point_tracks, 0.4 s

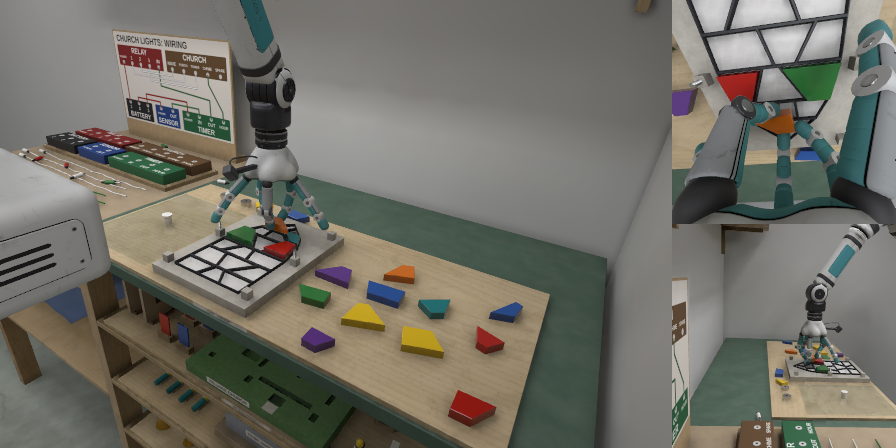R -127 -12 834, -5 90 43, 4 -43 90, 28, tips 0 -22 147, 105 -34 136, 13 18 147, -14 18 147, -105 -34 136. Base. Camera 438, 5 -90 -44
0: (270.8, 159.4, 0.783)
1: (269.5, 222.2, 0.812)
2: (273.9, 212.2, 0.856)
3: (0.000, -0.022, 0.147)
4: (0.105, -0.034, 0.136)
5: (0.013, 0.018, 0.147)
6: (-0.014, 0.018, 0.147)
7: (-0.105, -0.034, 0.136)
base: (0.000, 0.000, 0.000)

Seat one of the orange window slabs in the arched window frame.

0: (271.0, 163.8, 0.790)
1: (270.5, 224.0, 0.828)
2: (273.3, 217.0, 0.858)
3: (0.000, -0.019, 0.146)
5: (0.012, 0.018, 0.146)
6: (-0.011, 0.014, 0.145)
